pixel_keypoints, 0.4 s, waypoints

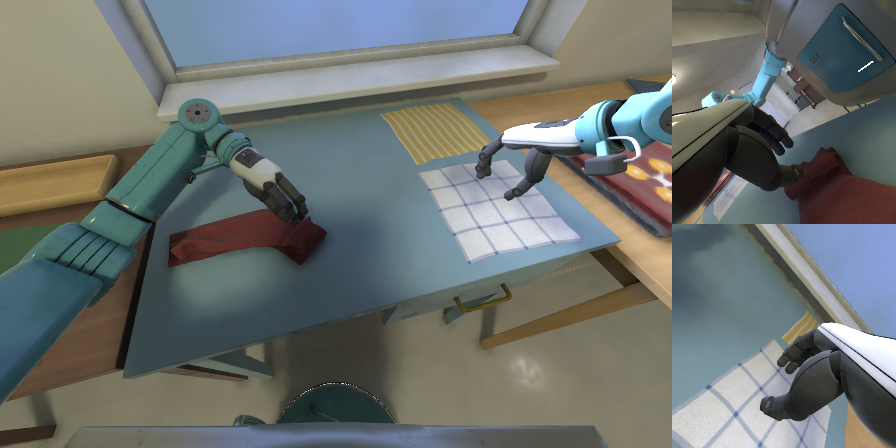R 294 -76 432, 0 59 81, -42 -73 53, 46, tips 15 17 124, 21 77 125, 4 78 125. L -88 -14 442, 44 75 50, -68 -8 73, 25, tips 15 -27 124, 21 -67 125, 4 -68 125. Base. Head 0 54. Camera 1210, 0 -58 -81

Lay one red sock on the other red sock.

R705344500675456497645419503t500500500i500500500m500500500 L430401412449483467464492493t500500501i500501501m500501500 B500500500 E501500
